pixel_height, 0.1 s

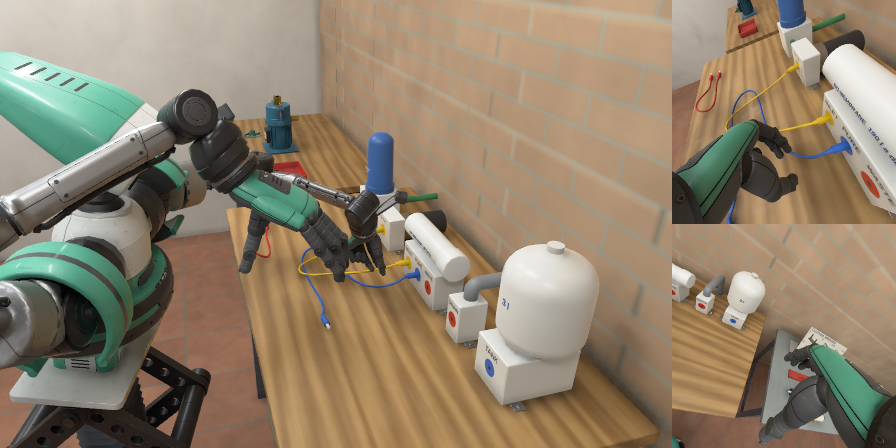R -60 357 596, 0 100 0, 100 0 1, 96, tips 15 -12 123, 21 106 124, 4 106 125, -13 107 122, -28 104 102. L 95 702 1151, 35 93 -10, 35 -22 -91, 31, tips 15 -24 124, 24 -70 125, 6 -70 125, -10 -40 66, -21 -39 59. Base. Camera 793, 0 45 89, 100 1 0

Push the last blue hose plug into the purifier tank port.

R291263436 L368270091504528505499t500500500i500499500m500500500r500500500l500500500 B500500500
